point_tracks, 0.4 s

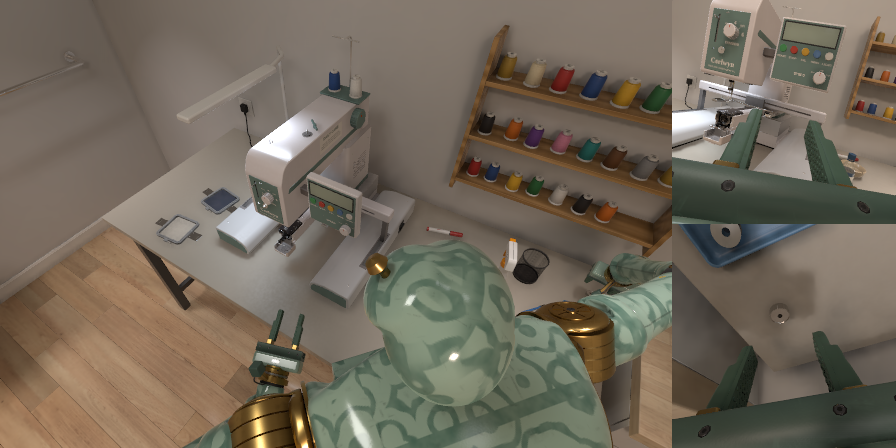R 841 195 1093, 27 36 89, -76 -48 43, 56. L -112 231 848, 22 -88 43, 97 16 -18, 43. Base. Camera 1014, -1 -67 -74
0: (615.8, 275.5, 0.986)
1: (611.8, 290.8, 1.076)
2: (585.7, 277.5, 1.109)
10: (275.4, 367.4, 0.797)
11: (301.9, 318.8, 0.842)
12: (277.7, 313.6, 0.854)
base: (0.000, 0.000, 0.000)

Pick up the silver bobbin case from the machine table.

0: (613.6, 278.1, 0.999)
1: (605.7, 292.1, 1.093)
2: (586.6, 282.5, 1.117)
10: (275.4, 367.5, 0.797)
11: (301.8, 318.8, 0.842)
12: (277.6, 313.6, 0.854)
base: (0.000, 0.000, 0.001)
